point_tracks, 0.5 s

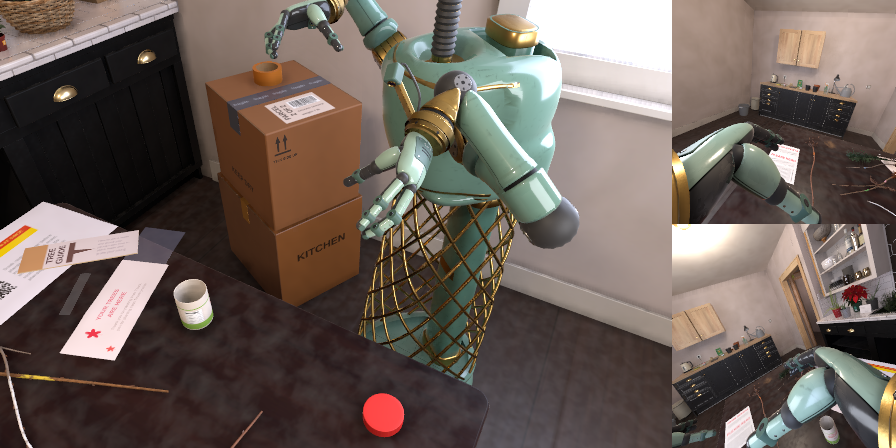R -46 -273 753, 19 86 -48, -97 10 -21, 81, tips 13 -10 103, 18 89 104, 3 90 105. L 27 -27 614, -80 55 25, -17 -61 78, 81, tips 13 10 103, 18 -89 104, 3 -89 105. Camera 1530, 0 -76 -65
0: (293.4, -3.7, 0.810)
1: (337.0, 44.9, 0.763)
2: (272.6, 46.5, 0.742)
3: (0.013, -0.010, 0.103)
4: (0.018, 0.089, 0.104)
5: (0.003, 0.090, 0.105)
10: (438.4, 144.8, 0.583)
11: (349.2, 179.5, 0.653)
12: (365.6, 225.6, 0.574)
13: (0.013, 0.010, 0.103)
14: (0.018, -0.089, 0.104)
15: (0.003, -0.089, 0.105)

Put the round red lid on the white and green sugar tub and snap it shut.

0: (293.9, -3.6, 0.810)
1: (337.6, 45.2, 0.763)
2: (273.1, 46.7, 0.741)
10: (461.0, 228.9, 0.599)
11: (375.9, 258.9, 0.673)
12: (397.7, 314.6, 0.597)
